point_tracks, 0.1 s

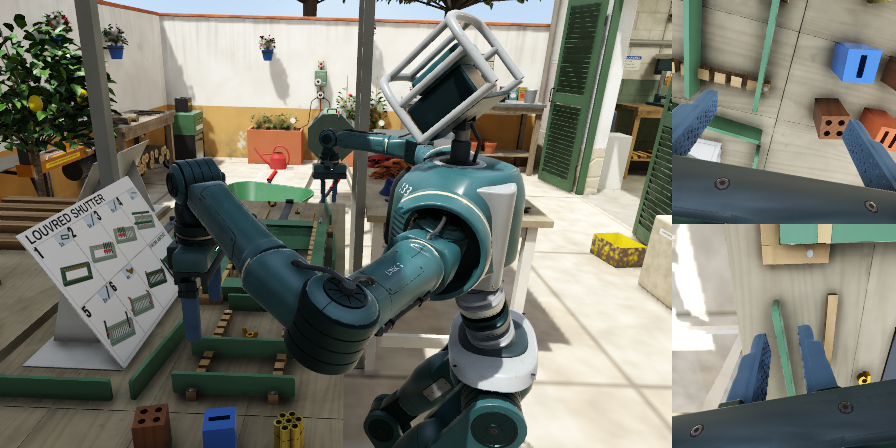R -25 -86 1640, -3 95 31, -98 3 -18, 26. L -202 136 738, -3 94 34, -1 34 -94, 110. Base. Camera 569, 3 -94 -34
0: (328.6, 163.4, 1.603)
1: (334.2, 197.8, 1.644)
2: (321.1, 198.0, 1.636)
10: (198.7, 238.7, 0.697)
11: (191.9, 334.2, 0.677)
12: (214.7, 290.9, 0.799)
base: (0.000, 0.000, 0.000)

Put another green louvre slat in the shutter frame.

0: (329.3, 164.1, 1.607)
1: (334.9, 198.1, 1.650)
2: (321.8, 198.2, 1.644)
10: (198.6, 238.9, 0.697)
11: (191.8, 334.3, 0.677)
12: (214.7, 291.1, 0.799)
